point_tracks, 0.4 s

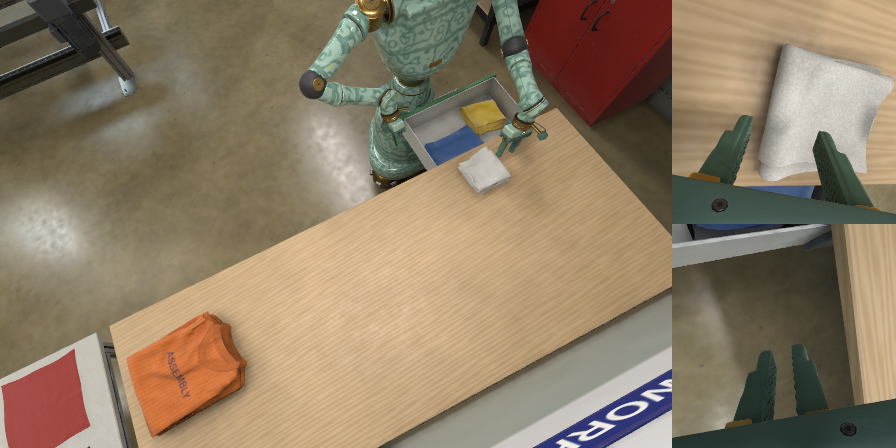R 251 -323 1531, 34 66 67, 35 58 -74, 16. L 642 -275 1443, -9 61 79, -89 31 -34, 54. Base. Camera 2189, -9 -36 -93
0: (390.5, 117.3, 1.450)
1: (395.5, 140.7, 1.544)
2: (399.7, 144.5, 1.518)
10: (519.5, 124.6, 1.348)
11: (497.4, 152.8, 1.430)
12: (511.8, 148.0, 1.455)
base: (0.000, 0.000, 0.000)

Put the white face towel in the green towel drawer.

0: (390.4, 117.4, 1.450)
1: (395.5, 140.8, 1.544)
2: (399.7, 144.6, 1.518)
10: (512.9, 131.7, 1.370)
11: (491.1, 159.2, 1.451)
12: (506.2, 154.1, 1.478)
